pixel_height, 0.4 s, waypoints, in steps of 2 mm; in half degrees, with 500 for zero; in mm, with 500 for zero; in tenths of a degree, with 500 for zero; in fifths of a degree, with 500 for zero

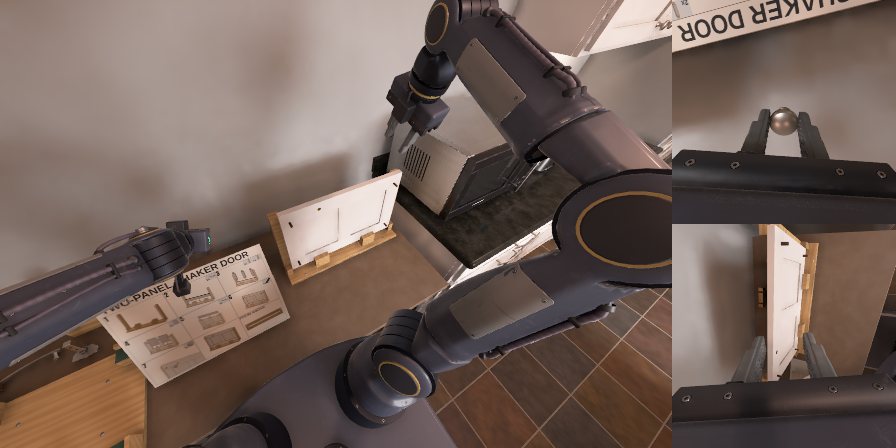R 140 258 484, -13 93 34, 56 35 -75, 42. L -366 442 348, -37 63 68, -93 -23 -29, 30. Base. Head -29 49. Camera 1597, 0 75 66, 100 0 0

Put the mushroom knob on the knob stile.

R396138669 L254213589534507532470 B500500500 E500500
